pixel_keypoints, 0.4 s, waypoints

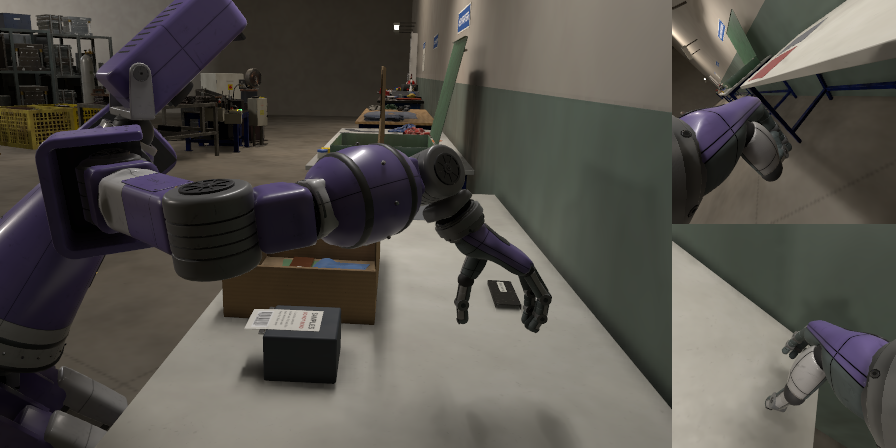R 221 127 801, -2 97 25, 100 3 -4, 74, tips 15 2 124, 21 91 126, 4 91 125, -13 91 121. L -371 92 1604, 13 89 44, -57 43 -70, 0, tips 21 -44 80, 18 -48 125, 6 -44 75, -10 -40 66. Base. Camera 1251, 1 -97 -25

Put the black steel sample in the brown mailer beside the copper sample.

R664509501622632501693636500t500499500i500500500m500500500r500500500 L356491501t500500500i500500500m501500500r500500500 B509484517
